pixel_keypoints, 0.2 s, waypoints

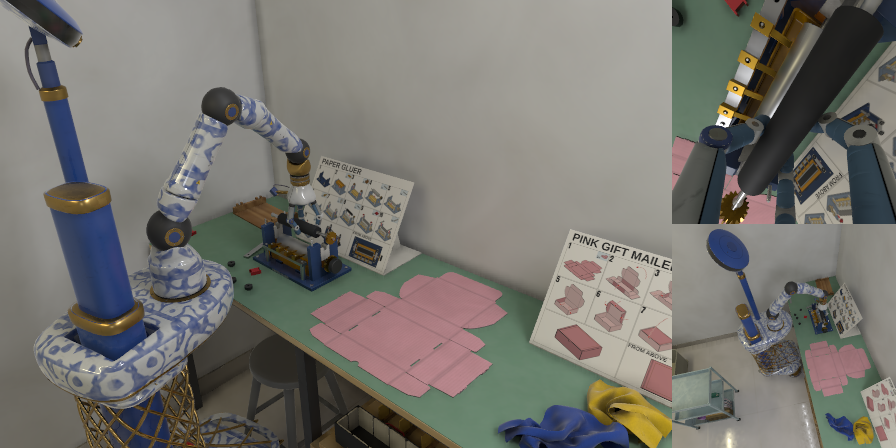R -101 10 1804, 5 90 43, 73 -32 60, 40, tips 0 -23 149, 25 17 147, -25 17 146. Base. Camera 915, -6 -90 -43

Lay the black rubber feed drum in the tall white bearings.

R464450500462506502472499497t500528485i491480493m508480494 B500500500
